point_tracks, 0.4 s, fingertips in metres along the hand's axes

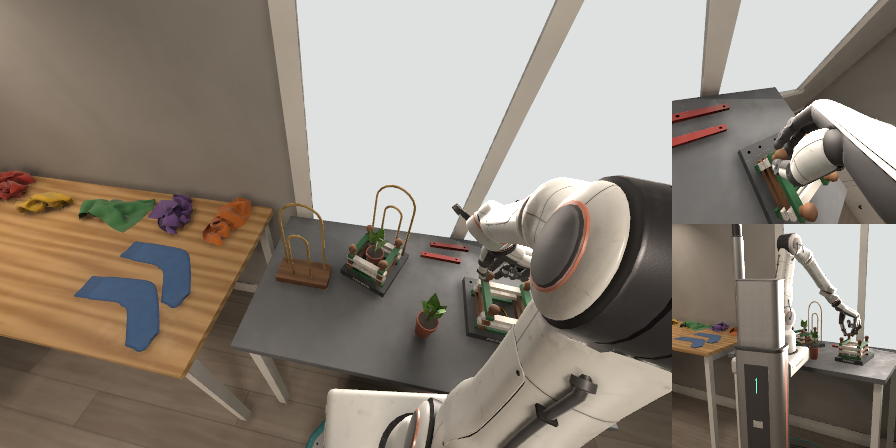R 446 142 774, 0 71 70, 95 -22 23, 18, tips 21 48 177, 34 86 178, 9 89 178, -14 57 93, -30 55 84. Base. Camera 792, 0 -71 -70
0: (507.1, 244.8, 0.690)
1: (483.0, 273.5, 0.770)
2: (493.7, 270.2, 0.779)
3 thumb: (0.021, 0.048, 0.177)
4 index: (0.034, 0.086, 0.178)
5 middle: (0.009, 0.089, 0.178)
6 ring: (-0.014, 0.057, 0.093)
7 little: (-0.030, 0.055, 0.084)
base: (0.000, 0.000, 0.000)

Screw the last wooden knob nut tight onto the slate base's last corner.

0: (507.3, 243.6, 0.693)
1: (485.0, 269.8, 0.779)
2: (492.7, 271.8, 0.774)
3 thumb: (0.023, 0.070, 0.169)
4 index: (0.032, 0.077, 0.175)
5 middle: (0.008, 0.077, 0.174)
6 ring: (-0.014, 0.057, 0.086)
7 little: (-0.029, 0.056, 0.078)
